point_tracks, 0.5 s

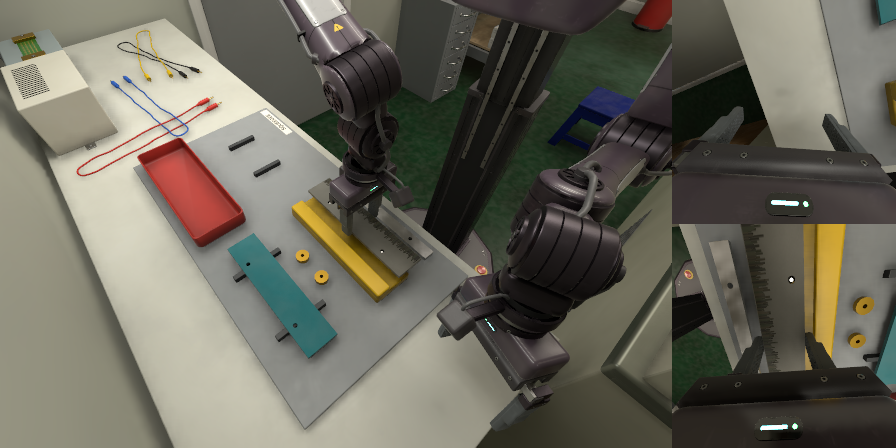R 46 -9 621, 1 60 80, -77 51 -37, 56. L 173 185 414, -11 77 62, -27 -63 73, 110. Base. Camera 554, -1 -60 -80
0: (363.1, 172.9, 0.525)
1: (373.9, 208.3, 0.635)
2: (344.1, 228.7, 0.607)
10: (513.7, 312.0, 0.339)
11: (444.7, 325.4, 0.461)
12: (504.8, 424.3, 0.366)
base: (0.000, 0.000, 0.000)

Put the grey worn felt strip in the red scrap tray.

0: (316.4, 145.7, 0.504)
1: (335.6, 187.4, 0.614)
2: (303.8, 206.9, 0.586)
10: (513.7, 311.8, 0.339)
11: (444.8, 325.2, 0.461)
12: (504.9, 424.1, 0.366)
